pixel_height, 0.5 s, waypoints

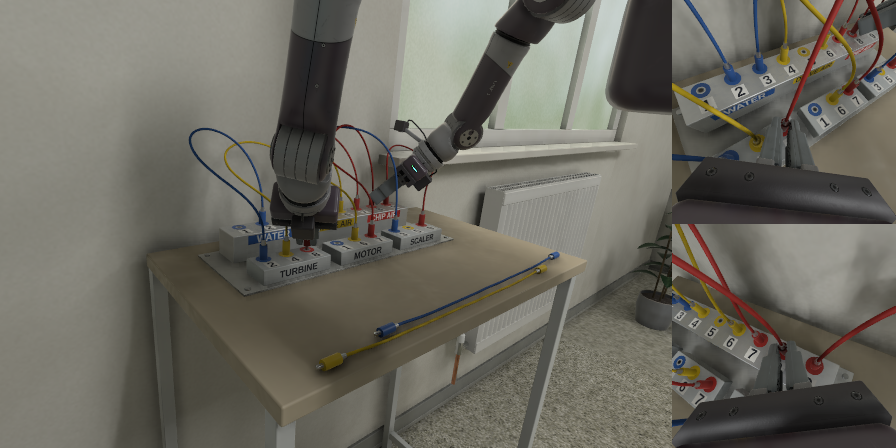R 106 205 886, -68 70 20, 28 1 96, 11. L -34 223 643, 0 70 71, 100 1 -2, 11. Base. Camera 284, 2 30 95, 100 -6 0

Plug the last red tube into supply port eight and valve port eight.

R376198070499500499489 L307241049496500499489 B500500500
